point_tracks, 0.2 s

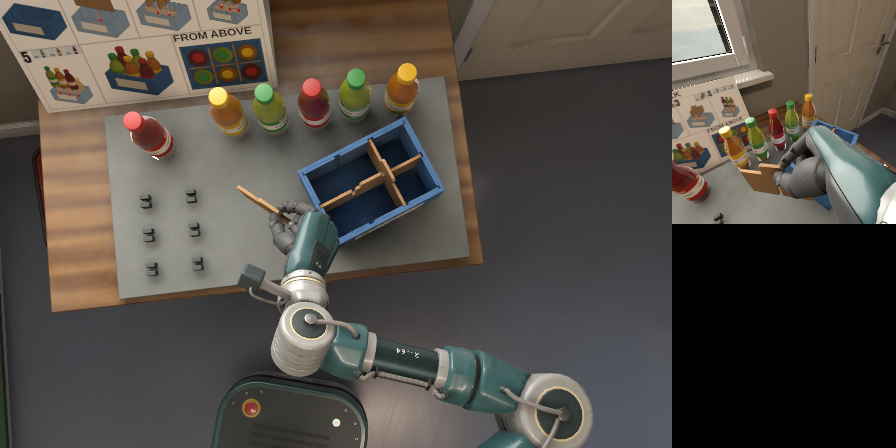R -82 -14 953, -52 -35 78, 64 -76 9, 0, tips 15 40 125, 16 56 126, 7 44 67, -9 41 59, -21 41 54. Base. Camera 1155, 0 -11 -99
0: (319.4, 244.4, 0.859)
1: (274.2, 219.0, 0.952)
2: (283.1, 208.6, 0.954)
3: (0.015, 0.040, 0.125)
4: (0.016, 0.056, 0.126)
5: (0.007, 0.044, 0.067)
6: (-0.009, 0.041, 0.059)
7: (-0.021, 0.041, 0.054)
base: (0.000, 0.000, 0.000)

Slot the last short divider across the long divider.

0: (339.9, 240.5, 0.849)
1: (298.4, 208.1, 0.944)
2: (309.0, 199.3, 0.945)
3: (0.015, 0.047, 0.123)
4: (0.017, 0.049, 0.124)
6: (-0.009, 0.041, 0.060)
7: (-0.020, 0.040, 0.055)
